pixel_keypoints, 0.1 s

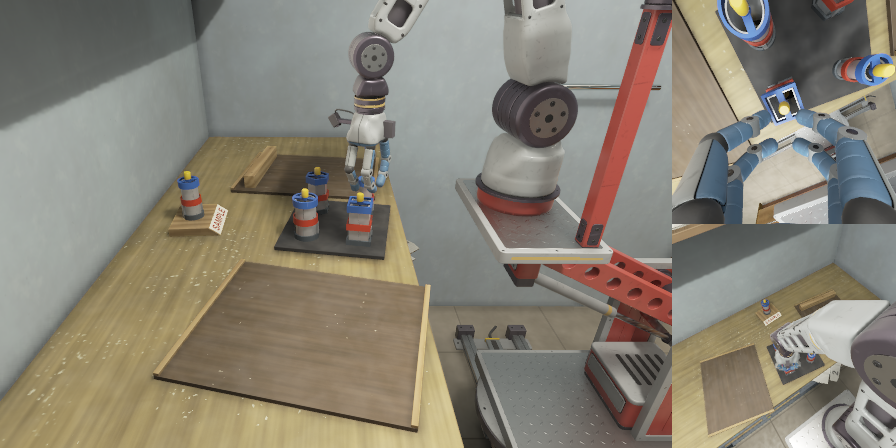R 67 -87 946, 1 88 47, 50 -41 76, 27, tips 18 -21 147, 18 21 147, -18 18 146, -18 -16 146. Base. Camera 531, 1 -88 -48

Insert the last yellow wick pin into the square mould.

R534324479525419473539405489t500490500i500511500m500515501r500484501 B500500500
